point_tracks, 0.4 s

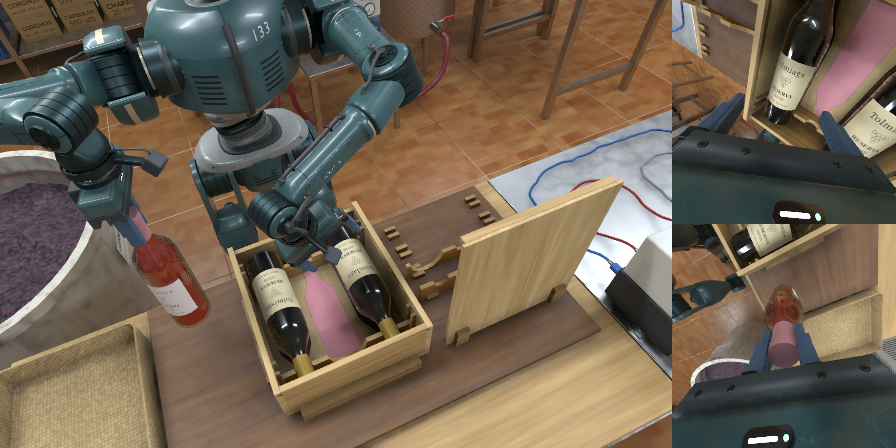R -307 8 700, 9 63 77, 22 74 -63, 29. L -7 44 868, 43 28 86, -73 67 14, 104. Base. Camera 876, -9 -63 -77
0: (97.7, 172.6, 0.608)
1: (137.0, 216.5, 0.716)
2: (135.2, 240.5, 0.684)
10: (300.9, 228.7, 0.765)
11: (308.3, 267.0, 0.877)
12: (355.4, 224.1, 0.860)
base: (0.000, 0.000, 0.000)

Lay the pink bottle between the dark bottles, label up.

0: (101.8, 154.5, 0.585)
1: (139.1, 210.4, 0.683)
2: (142.6, 218.8, 0.672)
10: (317.2, 225.0, 0.749)
11: (304.9, 265.3, 0.856)
12: (352.3, 220.6, 0.868)
